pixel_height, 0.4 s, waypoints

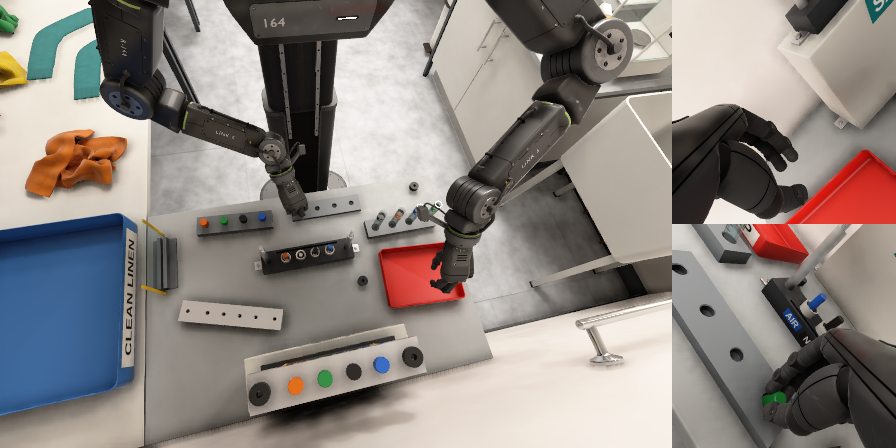R -46 800 359, 1 100 -3, 53 -3 -85, 6, tips 13 28 105, 20 46 106, 6 48 106, -9 34 55, -18 33 50. L 268 636 137, 0 100 0, -3 0 100, 20, tips 13 -23 104, 20 -56 106, 6 -56 105, -8 -34 55, -18 -33 50. Base. Camera 829, 7 93 36, 100 -8 0

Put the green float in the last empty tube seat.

R298206034500500500494t500509498i499496498m499495498r500500496l502500497 L435273193500500500501t500500500i500500500m500500500r500500500l500500499 B500500500
